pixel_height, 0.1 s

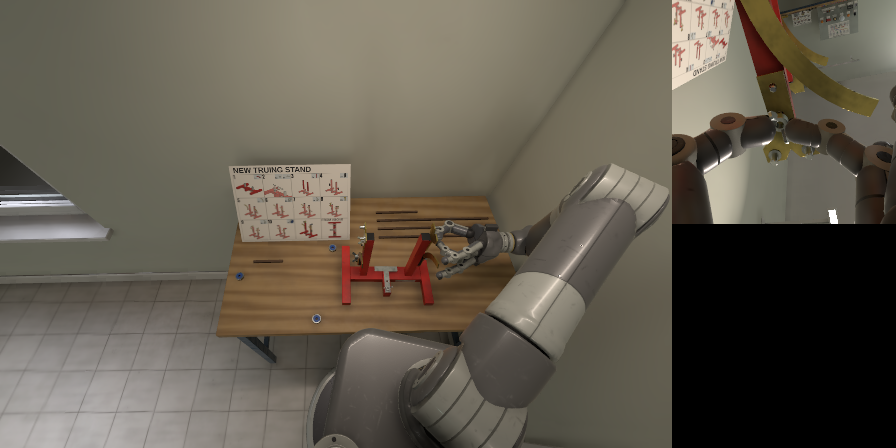R 292 724 418, -100 2 3, -3 -26 -96, 7, tips 0 -19 159, 30 99 175, 0 11 161, -30 100 175. Base. Camera 982, 0 83 55, 100 0 0

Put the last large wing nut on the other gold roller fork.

R435241257500500500493t500505497i500500500m500492496r500500500 B500500500
